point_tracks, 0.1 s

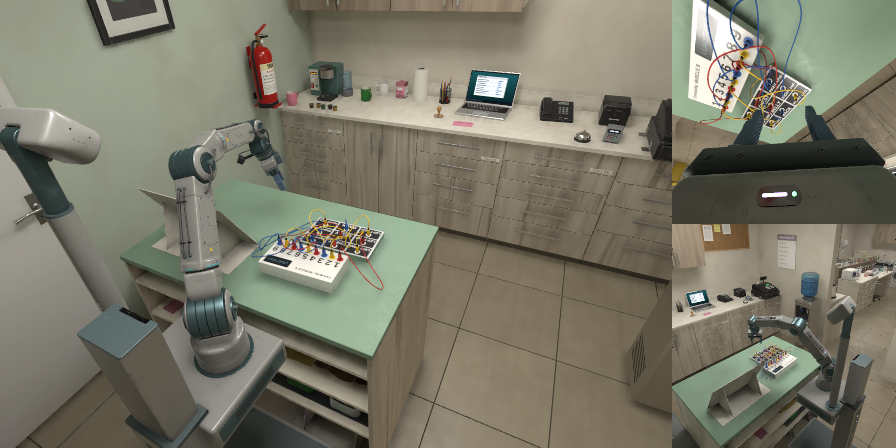R -203 -154 1463, 36 71 60, -21 -57 80, 60. Base. Camera 996, -6 -81 -58
0: (265.2, 155.0, 1.391)
1: (281.4, 186.7, 1.431)
2: (279.3, 176.3, 1.495)
base: (0.000, 0.000, 0.000)

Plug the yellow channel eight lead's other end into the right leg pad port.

0: (264.1, 153.8, 1.386)
1: (279.9, 185.9, 1.425)
2: (278.0, 175.6, 1.489)
